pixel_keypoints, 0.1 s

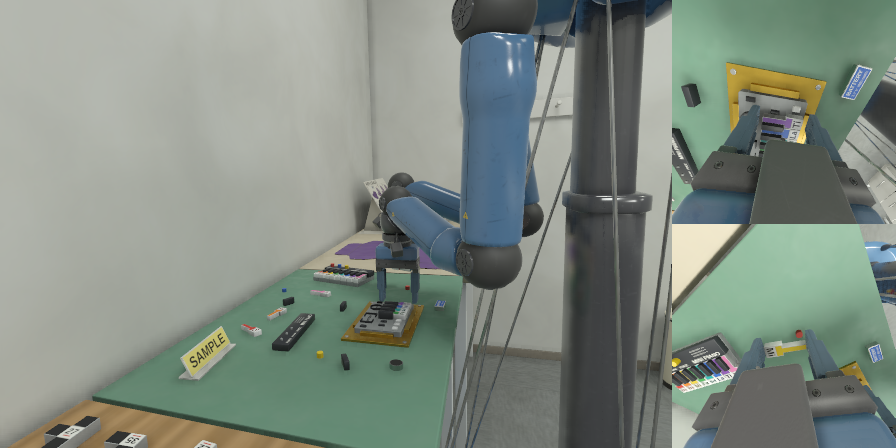R 195 113 1171, 6 99 15, 71 7 -70, 59. L 149 171 964, 5 99 15, 94 1 -34, 67. Base. Camera 1161, -5 -99 -15

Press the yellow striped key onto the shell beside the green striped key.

R563499466552562452578563480 L559524490578599493541597487 B500500500
